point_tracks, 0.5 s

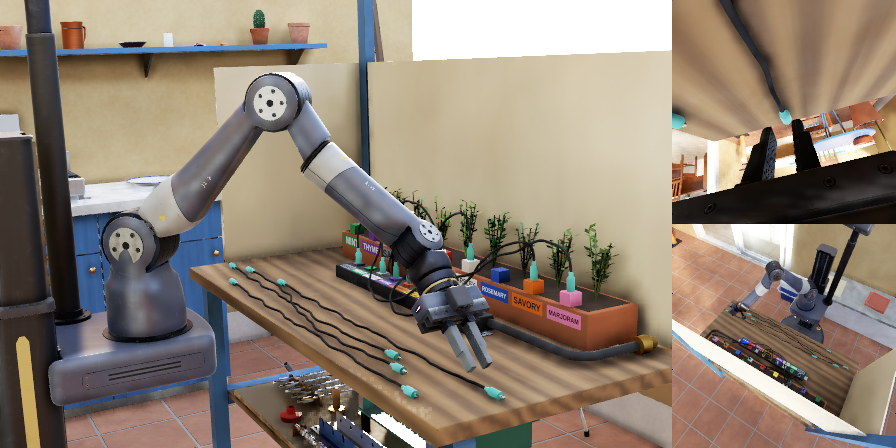R 218 213 1305, 36 80 -48, 88 -12 46, 20. Base. Camera 505, -4 -98 -19
0: (442.6, 295.6, 1.363)
1: (465.2, 362.7, 1.296)
2: (485.8, 357.7, 1.314)
base: (0.000, 0.000, 0.000)

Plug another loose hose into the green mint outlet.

0: (453.7, 312.6, 1.345)
1: (476.3, 381.8, 1.277)
2: (497.3, 376.5, 1.295)
